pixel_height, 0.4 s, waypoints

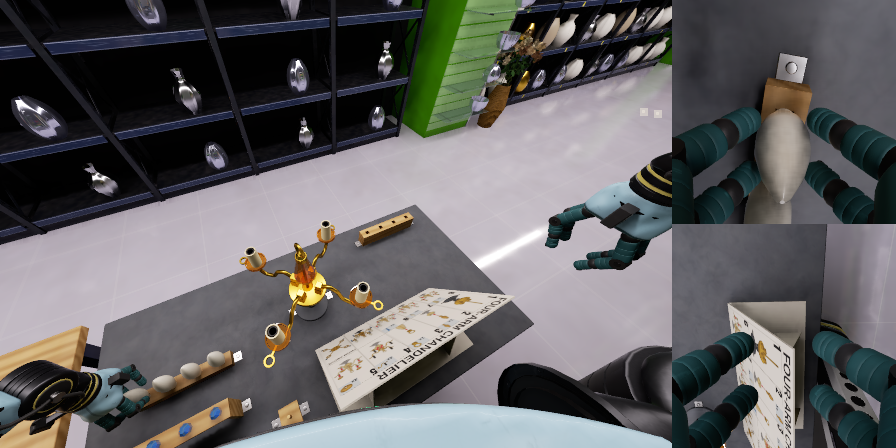R 423 336 224, 0 100 0, 44 0 -90, 33, tips 18 -25 131, 19 24 131, -19 24 131, -19 -24 131. L -473 665 31, 0 100 0, -58 0 81, 25, tips 18 21 131, 19 -21 131, -19 -21 131, -19 21 131. Base. Head -10 50. Camera 737, 0 77 64, 100 0 0

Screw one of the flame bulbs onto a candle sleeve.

R573248400500500500501t500500500i500501500m500500500r500501500 L132395072500500500484t500491500i500509500m500507500r500493500 B500500500
